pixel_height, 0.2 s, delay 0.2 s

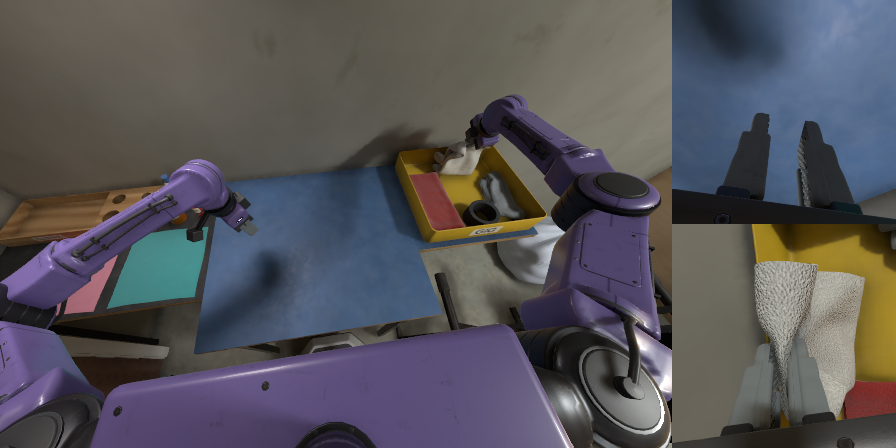R 471 509 658, 18 82 54, 19 50 -84, 13. L -243 532 324, 11 99 13, -75 0 67, 25. Base. Head -8 58. Camera 672, 0 85 53, 100 0 0

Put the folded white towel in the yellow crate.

R469174080463501511497 L248226141 B500500500
